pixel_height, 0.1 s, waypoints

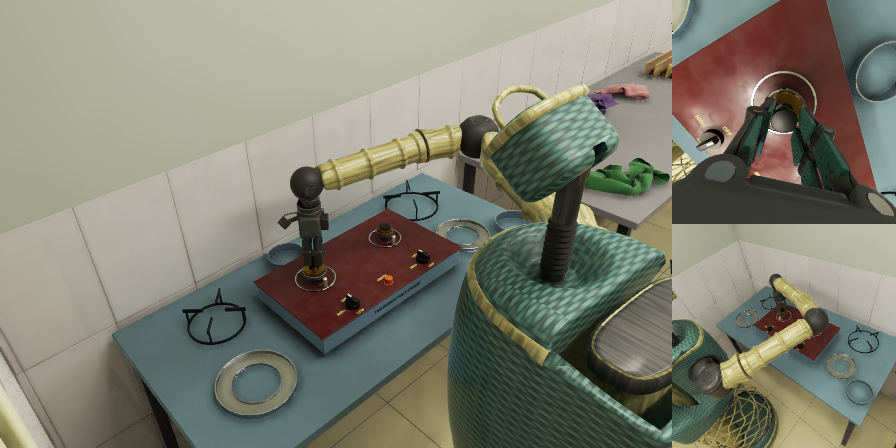R -114 920 1223, -1 100 0, 3 0 100, 32. Base. Camera 1080, -3 56 83, 100 6 0

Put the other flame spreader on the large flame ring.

R313255159500501499493 B500500500
